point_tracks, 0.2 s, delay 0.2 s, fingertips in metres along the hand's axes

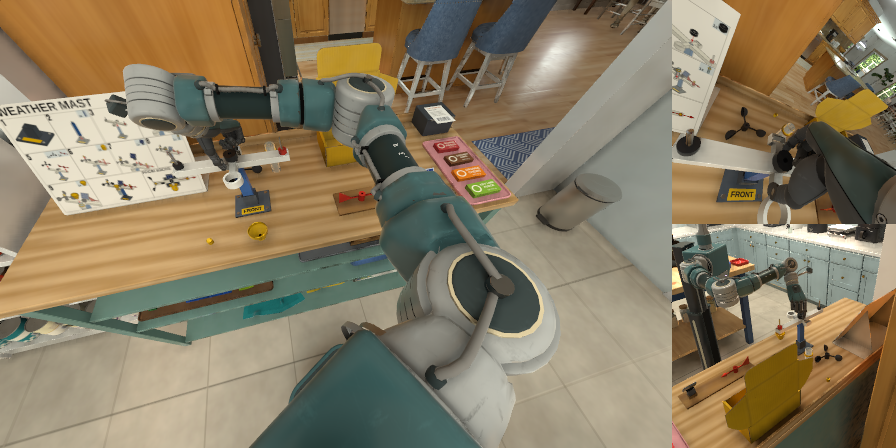R -272 -169 560, 1 55 84, 14 -83 54, 31, tips 15 16 125, 15 82 126, 7 43 74, -10 40 66, -22 39 59. Base. Head -44 56. Camera 566, 0 -56 -83
0: (202.3, 108.9, 0.460)
1: (222.2, 162.6, 0.546)
2: (230.4, 149.0, 0.574)
3 thumb: (0.015, 0.016, 0.125)
4 index: (0.015, 0.082, 0.126)
5 middle: (0.007, 0.043, 0.074)
6 ring: (-0.010, 0.040, 0.066)
7 little: (-0.022, 0.039, 0.059)
base: (0.000, 0.000, 0.000)
head: (-0.759, 0.975)

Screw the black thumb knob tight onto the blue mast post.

0: (206.1, 106.2, 0.466)
1: (225.3, 159.5, 0.553)
2: (233.1, 146.5, 0.580)
3 thumb: (0.015, 0.015, 0.125)
4 index: (0.015, 0.078, 0.126)
7 little: (-0.021, 0.039, 0.060)
head: (-0.757, 0.975)
